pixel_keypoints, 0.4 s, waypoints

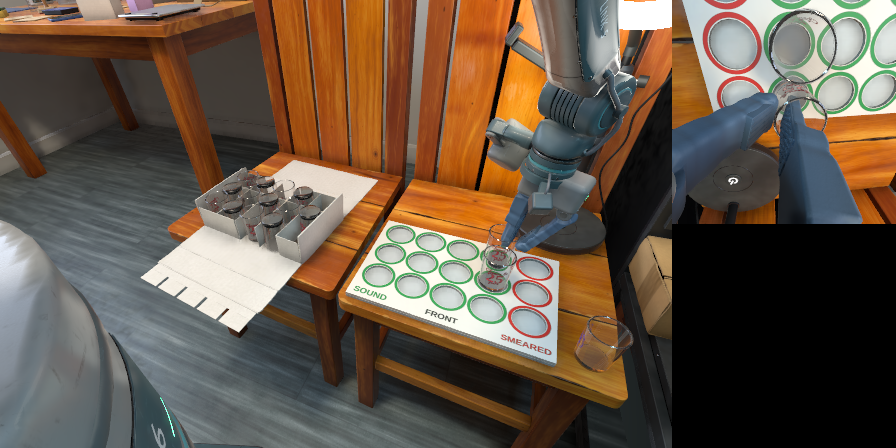R 301 27 603, -2 74 68, -71 -48 51, 8. Base. Camera 901, -7 -78 -62

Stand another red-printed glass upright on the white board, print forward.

R702438503686532496661514508 B500500500
